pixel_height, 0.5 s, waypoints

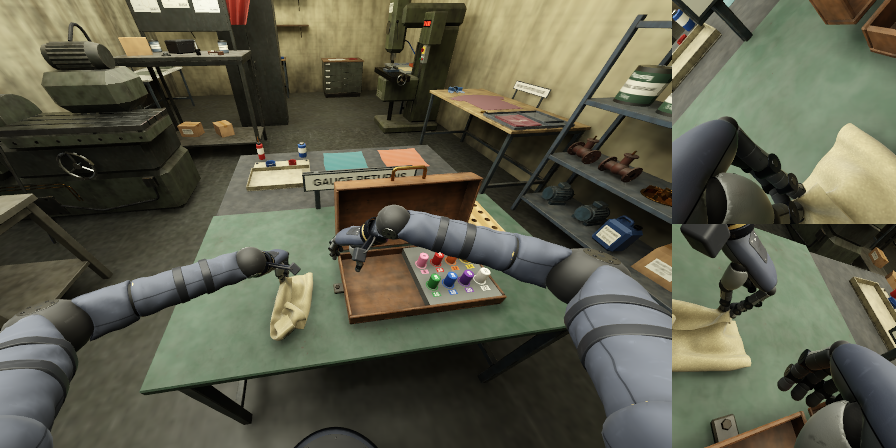R 30 509 406, 0 100 0, -80 0 60, 62, tips 15 8 125, 21 85 125, 4 85 125, -13 85 121, -27 88 109. L -172 619 436, 0 100 0, -18 0 -98, 0, tips 14 -36 125, 23 -49 125, 6 -51 126, -10 -40 59, -21 -40 54. Base. Head 0 42. Camera 682, 0 67 74, 100 0 0

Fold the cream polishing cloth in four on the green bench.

R345260173500501501499t500501500i500500500m500500500r500500500l500499500 L281268095500501500500t502482494i498508497m499507496r499498497l500499497 B500500500 E501500
